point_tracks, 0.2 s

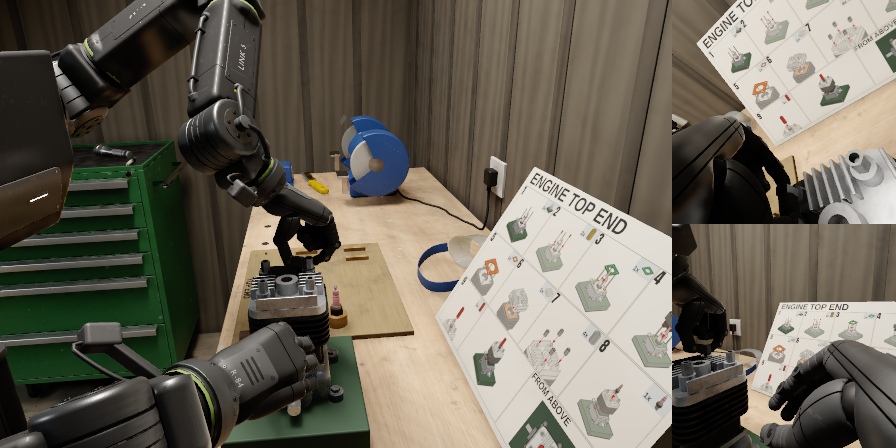R -64 130 475, -2 31 95, 85 -49 18, 11, tips 13 27 105, 18 51 105, 3 51 105, -10 52 102, -23 53 92. L -33 55 637, 3 93 36, -93 15 -33, 2, tips 15 -27 90, 16 -46 92, 6 -37 61, -8 -34 54, -18 -33 49. Base. Camera 462, -4 -94 -35
0: (251.8, 349.0, 0.361)
1: (255.4, 365.4, 0.472)
2: (283.2, 348.4, 0.477)
3: (0.013, 0.027, 0.105)
4: (0.018, 0.051, 0.105)
5: (0.003, 0.051, 0.105)
6: (-0.010, 0.052, 0.102)
7: (-0.023, 0.053, 0.092)
10: (305.1, 176.3, 0.593)
11: (301.8, 266.4, 0.633)
12: (317.4, 263.4, 0.640)
13: (0.015, -0.027, 0.090)
14: (0.016, -0.046, 0.092)
15: (0.006, -0.037, 0.061)
16: (-0.008, -0.034, 0.054)
17: (-0.018, -0.033, 0.049)
base: (0.000, 0.000, 0.000)

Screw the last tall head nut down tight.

0: (253.3, 347.7, 0.362)
1: (256.4, 364.7, 0.473)
2: (284.1, 347.7, 0.479)
4: (0.018, 0.051, 0.106)
6: (-0.010, 0.051, 0.102)
7: (-0.023, 0.054, 0.092)
10: (306.2, 176.0, 0.593)
11: (303.1, 264.2, 0.638)
12: (317.9, 265.7, 0.633)
13: (0.016, -0.036, 0.087)
14: (0.018, -0.038, 0.088)
15: (0.006, -0.037, 0.058)
16: (-0.008, -0.034, 0.052)
17: (-0.017, -0.033, 0.047)
